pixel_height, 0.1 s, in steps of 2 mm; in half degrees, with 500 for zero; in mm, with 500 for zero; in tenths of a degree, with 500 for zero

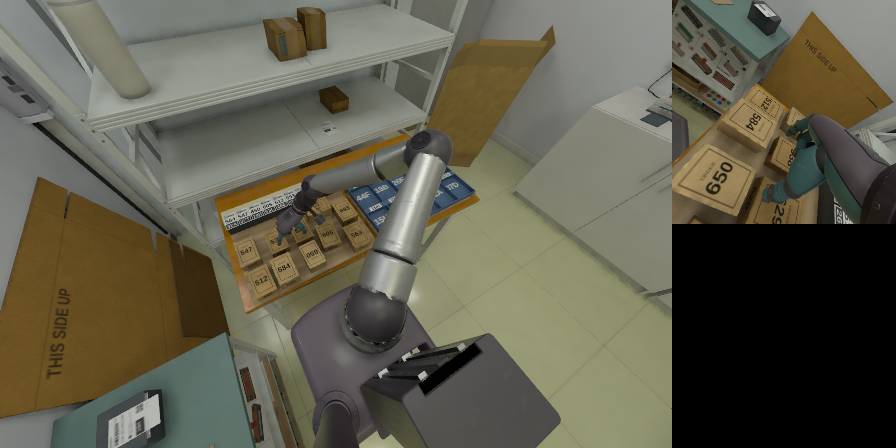R -165 729 427, 0 100 1, -88 0 -48, 60, tips 15 -4 124, 15 98 125, 6 43 74, -10 41 65, -22 40 58. Base. Camera 1620, 0 83 56, 100 0 0

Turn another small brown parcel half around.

R306244442499499500501t500500500i500500500m500500500r500499501l501500502 B500500500
